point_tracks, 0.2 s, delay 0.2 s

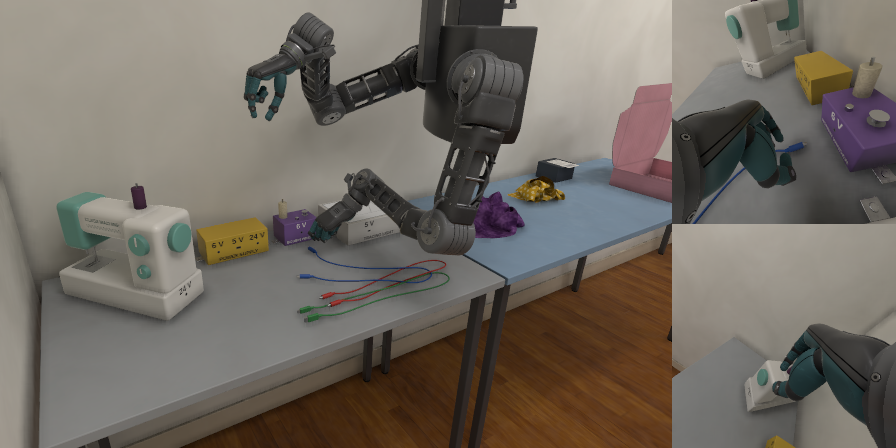R -167 -248 1015, -21 94 25, -79 -1 -62, 10, tips 15 29 125, 15 65 125, 6 44 75, -10 41 66. L -42 44 1377, -24 73 64, 78 -25 57, 11, tips 17 -28 107, 17 -65 108, 7 -43 74, -10 -40 66. Base. Camera 1443, 1 -92 -40
0: (270.0, 56.7, 0.985)
1: (266.6, 113.3, 1.024)
2: (254.6, 111.1, 1.006)
3: (0.015, 0.029, 0.125)
4: (0.015, 0.065, 0.125)
5: (0.006, 0.044, 0.075)
6: (-0.010, 0.041, 0.066)
10: (330.4, 207.9, 1.300)
11: (325.2, 236.2, 1.386)
12: (317.0, 238.9, 1.368)
13: (0.017, -0.028, 0.107)
14: (0.017, -0.065, 0.108)
15: (0.007, -0.043, 0.074)
16: (-0.010, -0.040, 0.066)
base: (0.000, 0.000, 0.000)

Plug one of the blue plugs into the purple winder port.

10: (327.7, 210.8, 1.304)
11: (322.6, 238.8, 1.390)
12: (314.5, 241.5, 1.372)
13: (0.017, -0.029, 0.107)
14: (0.017, -0.066, 0.108)
15: (0.006, -0.043, 0.073)
